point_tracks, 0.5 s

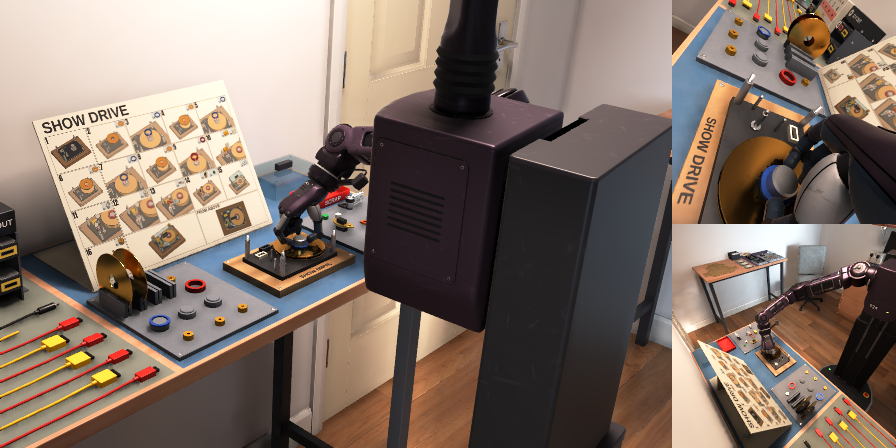R -69 37 1640, -3 94 33, -91 11 -39, 17, tips 13 18 91, 14 58 92, 5 37 57, -8 35 51, -18 34 46. Base. Camera 754, 6 -91 -41
0: (298.5, 180.6, 1.599)
1: (306.9, 242.2, 1.647)
2: (288.1, 244.7, 1.632)
3: (0.013, 0.018, 0.091)
4: (0.014, 0.058, 0.092)
5: (0.005, 0.037, 0.057)
6: (-0.008, 0.035, 0.051)
7: (-0.018, 0.034, 0.046)
base: (0.000, 0.000, 0.000)

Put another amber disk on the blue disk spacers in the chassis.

0: (298.5, 180.6, 1.599)
1: (308.7, 242.0, 1.648)
2: (286.2, 244.9, 1.631)
3: (0.013, 0.013, 0.091)
4: (0.013, 0.064, 0.092)
5: (0.005, 0.037, 0.061)
6: (-0.008, 0.034, 0.054)
7: (-0.018, 0.034, 0.047)
